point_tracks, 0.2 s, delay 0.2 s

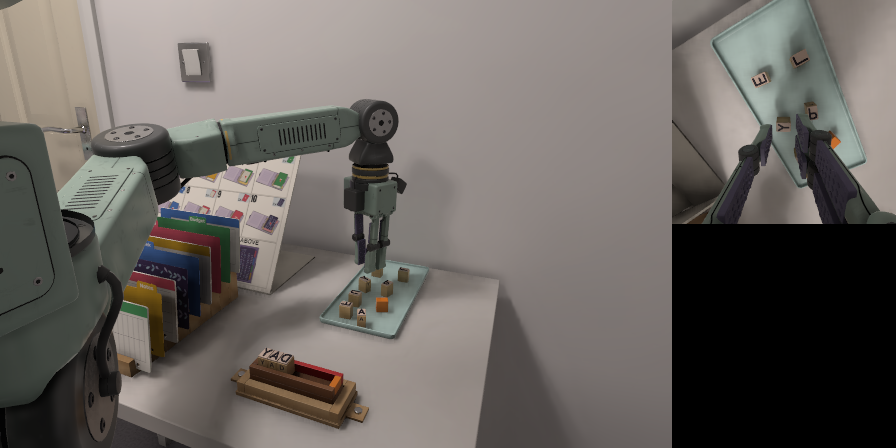R 58 62 785, 0 95 33, 64 25 -73, 27. Base. Camera 387, 0 -94 -33
0: (368.6, 193.4, 0.746)
1: (358.1, 252.8, 0.802)
2: (375.6, 260.6, 0.768)
base: (0.000, 0.000, 0.000)

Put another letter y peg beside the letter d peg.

0: (368.0, 195.8, 0.747)
1: (357.5, 254.9, 0.804)
2: (375.1, 262.8, 0.770)
